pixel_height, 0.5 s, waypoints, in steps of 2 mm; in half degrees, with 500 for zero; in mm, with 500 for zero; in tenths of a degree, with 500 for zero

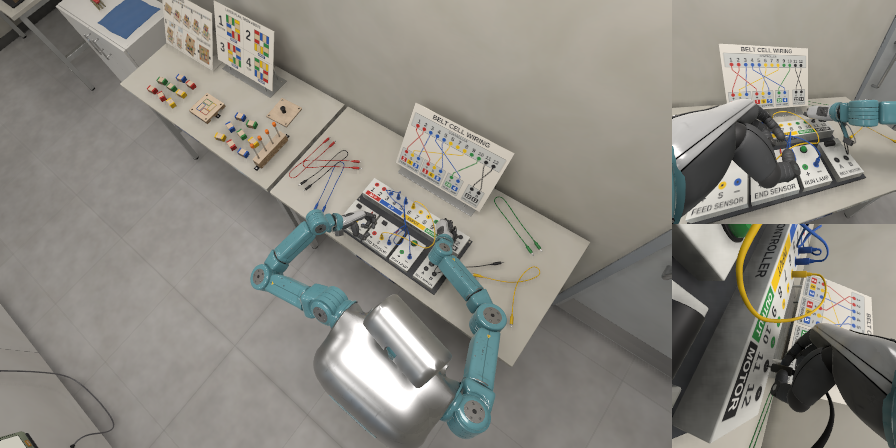R 287 1489 594, 68 68 26, -33 -3 94, 1, tips 17 35 106, 18 57 108, 6 45 63. L -40 1326 532, 58 71 -40, -56 0 -83, 9, tips 18 -30 106, 18 -64 108, 6 -44 74. Base. Camera 2387, -12 91 39, 99 13 0

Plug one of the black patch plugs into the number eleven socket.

R454229446500500500499t502509496i502491494m500500500 L371231531500500500501t500500500m500500500 B500500500
